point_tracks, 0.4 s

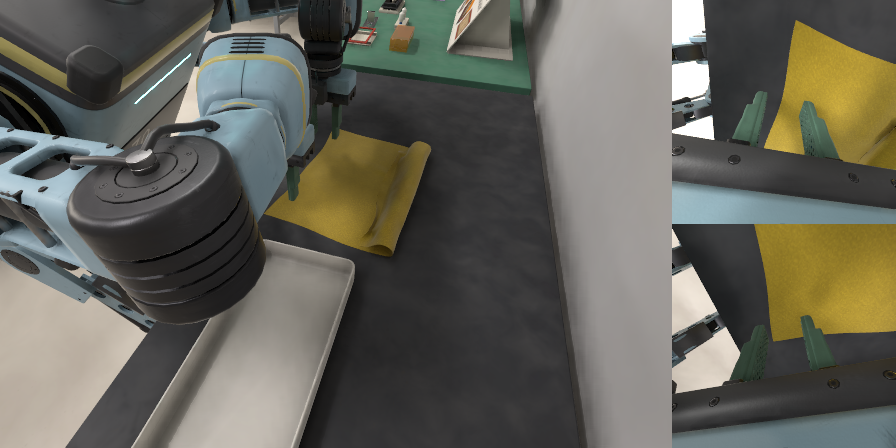R -93 -59 624, -1 70 71, 94 24 -22, 36. L -23 -190 754, -1 70 71, 94 24 -23, 36. Camera 444, 1 -70 -71
0: (271.8, 124.0, 0.538)
1: (264.4, 184.2, 0.630)
2: (294.8, 191.6, 0.618)
10: (322.5, 69.8, 0.669)
11: (336.7, 131.4, 0.748)
12: (310.7, 126.4, 0.761)

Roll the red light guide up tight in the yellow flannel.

0: (274.9, 134.4, 0.565)
1: (267.7, 190.2, 0.658)
2: (296.3, 198.4, 0.644)
10: (329.4, 81.6, 0.693)
11: (342.2, 140.4, 0.771)
12: (317.4, 134.7, 0.786)
